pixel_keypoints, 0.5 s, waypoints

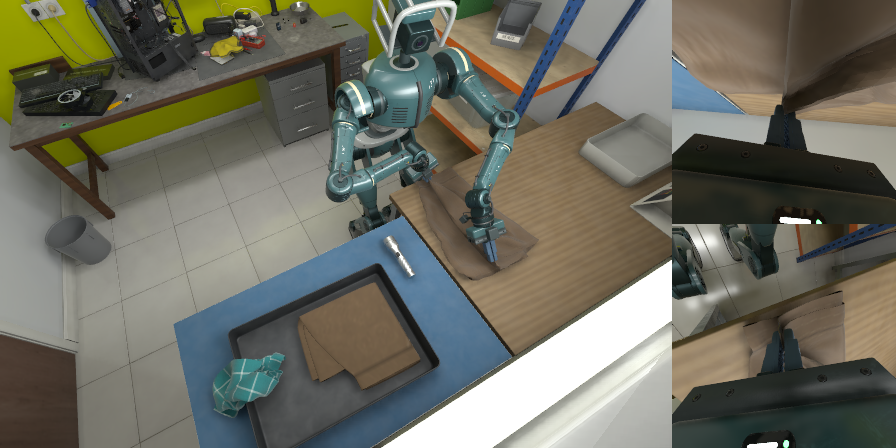R 368 -185 1266, 45 30 84, 78 -59 -21, 4. L 524 112 1052, 33 92 21, 93 -35 7, 3. Base. Camera 1021, -4 -54 -84

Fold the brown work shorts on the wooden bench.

R578415510581440510590430507 L640507517654551518642559516 B500499500
